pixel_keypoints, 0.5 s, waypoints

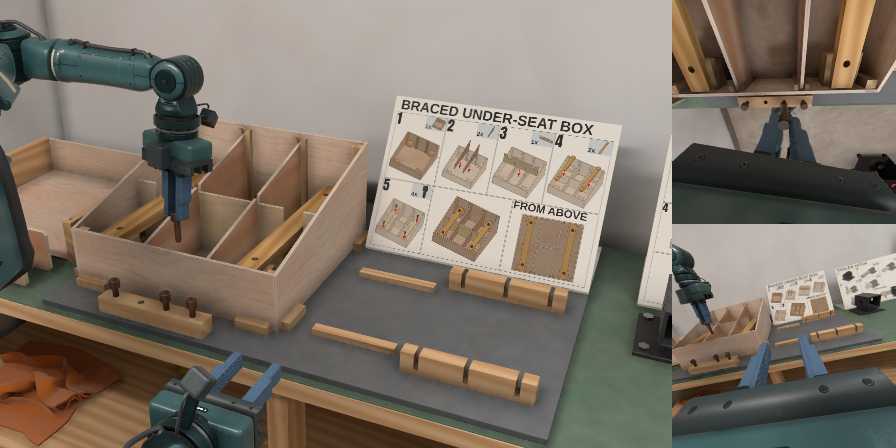R -95 166 888, 41 -39 82, 91 19 -36, 40. L -250 -22 1227, -8 93 36, 78 29 -56, 16. Base. Camera 723, 1 -90 -44

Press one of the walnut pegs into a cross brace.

R358814500 L415374509417486513408481505 B500500500
